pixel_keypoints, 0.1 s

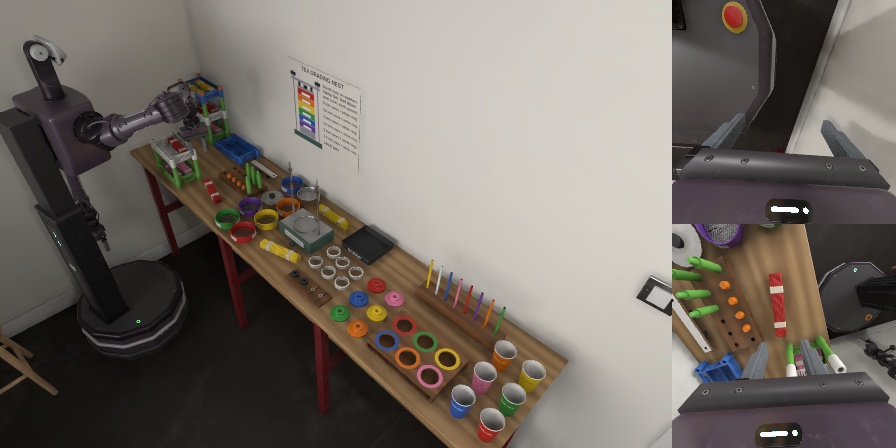R -608 -325 2037, 1 75 66, -88 32 -35, 46. L -1259 110 2470, 0 75 66, -80 -39 45, 110. Base. Camera 2101, 0 -75 -66

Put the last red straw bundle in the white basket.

R358359505 L259504500 B500500500
